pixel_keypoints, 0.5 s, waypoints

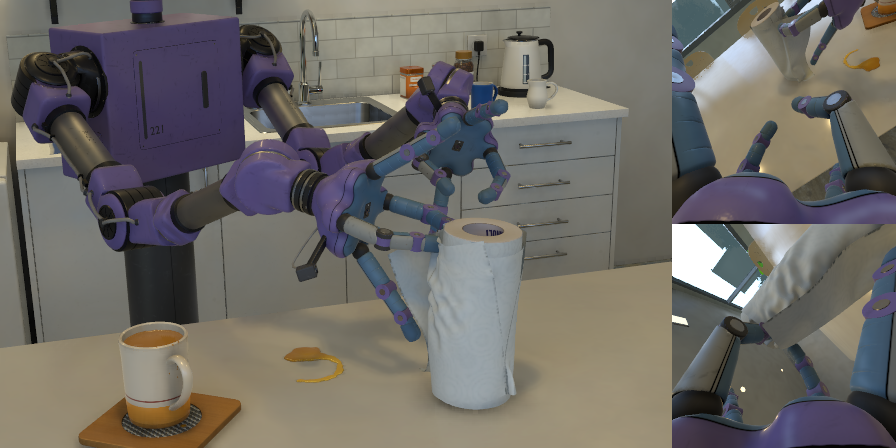R 133 18 1334, 85 31 -43, 51 -25 82, 25, tips 0 -23 177, 142 0 161, 0 22 177, -145 0 158. L 197 -51 1591, 3 66 -75, -96 -19 -21, 37, tips 0 29 179, 146 0 157, 0 -28 179, -145 0 159. Camera 1633, -2 -96 -29

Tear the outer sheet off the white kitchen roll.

R502481475589530497594513505t500497502i501500499m500504502r498500499 L619378500t500501501i500500499m500500500r498500499
